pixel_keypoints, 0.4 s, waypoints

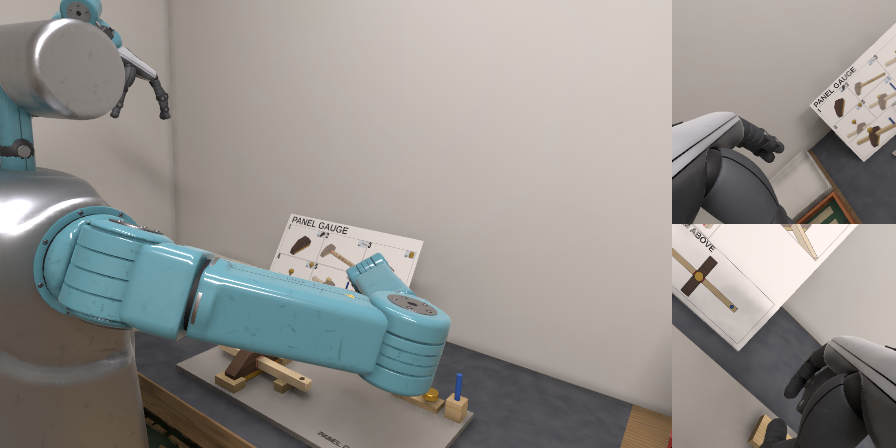R 104 262 943, -4 97 22, 61 -15 78, 13, tips 17 28 106, 17 69 108, 6 43 74. L -425 -242 1050, -4 97 23, -61 16 -77, 96, tips 15 12 123, 21 -106 124, 4 -106 125. Base. Camera 553, 4 -97 -23

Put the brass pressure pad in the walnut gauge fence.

R575642499566730502573722497t500500500i500496499m500500501 L304247500281333500330334500 B500499500
